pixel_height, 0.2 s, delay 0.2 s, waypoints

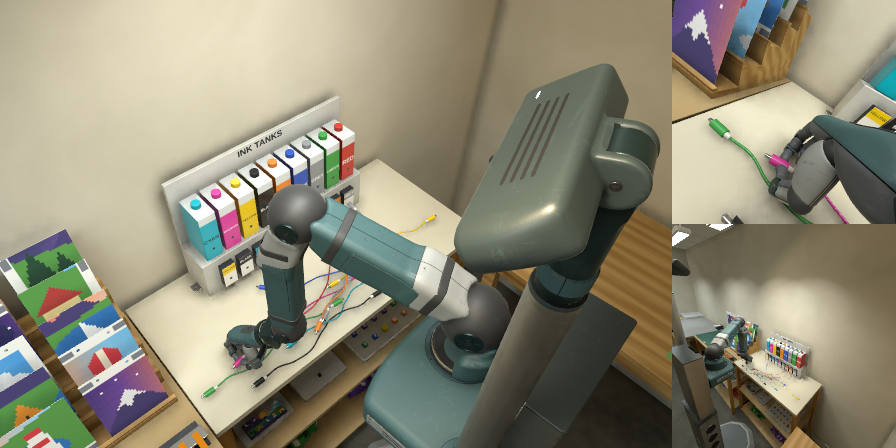R -224 1196 646, -16 97 -20, -77 0 63, 1, tips 18 34 106, 19 55 109, 7 45 63. Base. Camera 1197, 0 74 68, 100 -1 0

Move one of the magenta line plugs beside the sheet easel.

R238359008500500500499t500501499i501493495m500500500 B500500500
